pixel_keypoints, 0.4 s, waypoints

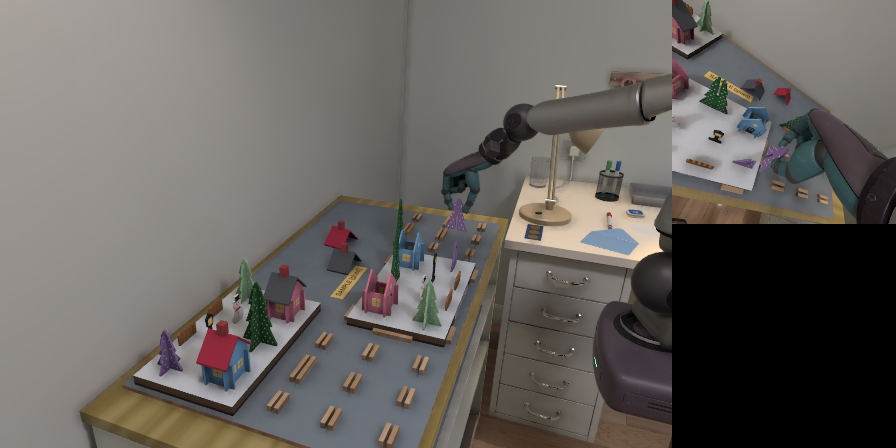R 280 -42 1246, -1 91 40, -85 -22 47, 11, tips 15 27 124, 16 60 125, 7 45 63, -10 43 56, -22 41 51. Base. Camera 631, 0 -92 -39

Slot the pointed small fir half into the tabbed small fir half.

R626409492625485495616483489t501513497i502489496m500499501r500499500l501499501
